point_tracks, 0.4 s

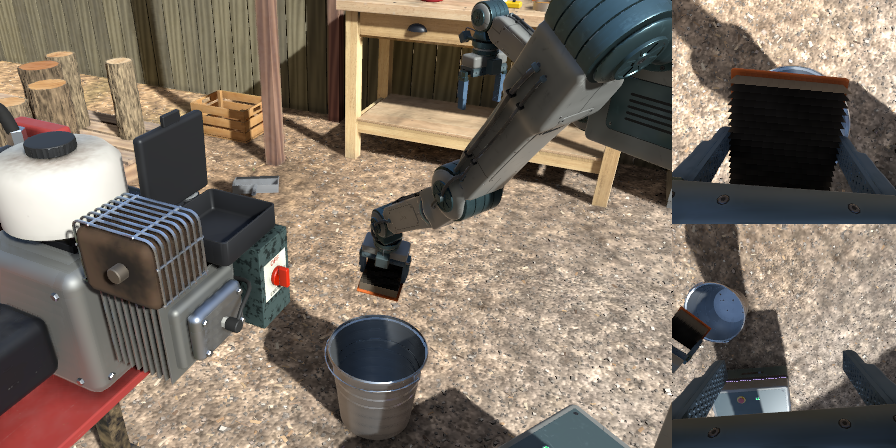R 370 -318 1506, 1 87 50, 85 -26 45, 110. L 122 124 1507, -1 64 76, 95 24 -20, 97. Camera 1381, 0 -87 -50
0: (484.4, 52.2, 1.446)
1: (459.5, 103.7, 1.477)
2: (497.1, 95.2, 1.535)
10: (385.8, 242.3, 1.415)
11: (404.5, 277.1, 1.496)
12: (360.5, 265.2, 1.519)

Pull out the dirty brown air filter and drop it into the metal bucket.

0: (482.1, 70.8, 1.470)
1: (457.7, 121.2, 1.501)
2: (494.8, 112.1, 1.559)
10: (385.1, 258.2, 1.438)
11: (401.6, 291.2, 1.519)
12: (362.2, 280.3, 1.540)
